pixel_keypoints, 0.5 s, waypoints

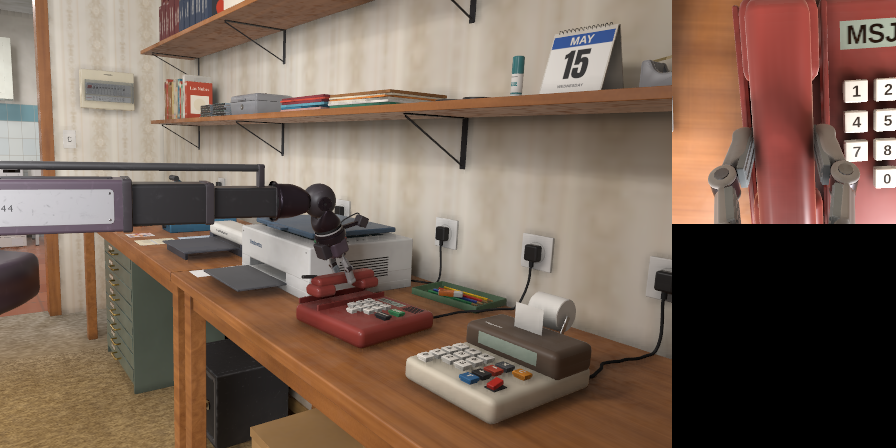R 19 121 1220, 28 88 39, 63 13 -76, 35. Camera 392, 3 -99 -15

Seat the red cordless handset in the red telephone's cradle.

R492516502500581498514587505
